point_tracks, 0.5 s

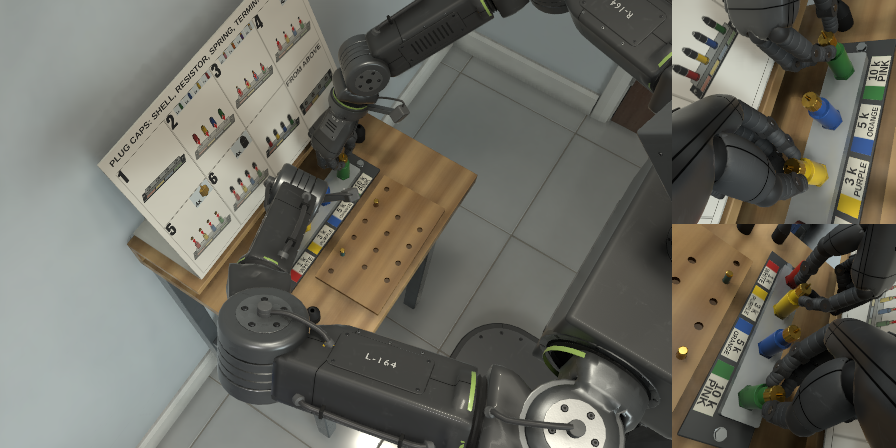R 11 -113 1253, 17 25 95, -71 70 -5, 9, tips 12 27 104, 20 49 106, 6 50 105, -8 34 52, -18 33 47. L -55 -19 1214, 9 57 82, 29 77 -57, 8, tips 14 -29 105, 20 -52 106, 5 -48 105, -9 -33 52, -18 -33 46. Base. Camera 1189, -2 -39 -92
0: (328.6, 129.5, 1.138)
1: (347.9, 149.8, 1.254)
2: (335.5, 162.0, 1.252)
3: (0.012, 0.027, 0.104)
4: (0.020, 0.049, 0.106)
5: (0.006, 0.050, 0.105)
6: (-0.008, 0.034, 0.052)
7: (-0.018, 0.033, 0.047)
10: (291.8, 165.1, 1.116)
11: (303.9, 218.2, 1.206)
12: (299.3, 205.0, 1.222)
13: (0.014, -0.029, 0.105)
14: (0.020, -0.052, 0.106)
15: (0.005, -0.048, 0.105)
16: (-0.009, -0.033, 0.052)
17: (-0.018, -0.033, 0.046)
base: (0.000, 0.000, 0.000)

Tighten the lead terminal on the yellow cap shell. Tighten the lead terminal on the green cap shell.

0: (327.2, 114.6, 1.148)
1: (347.6, 157.6, 1.249)
2: (336.9, 154.9, 1.256)
3: (0.013, 0.033, 0.103)
4: (0.019, 0.046, 0.105)
5: (0.005, 0.047, 0.104)
10: (307.2, 168.8, 1.112)
11: (296.3, 214.0, 1.210)
12: (305.5, 207.5, 1.218)
13: (0.012, -0.035, 0.103)
14: (0.020, -0.049, 0.105)
15: (0.006, -0.048, 0.105)
16: (-0.009, -0.034, 0.051)
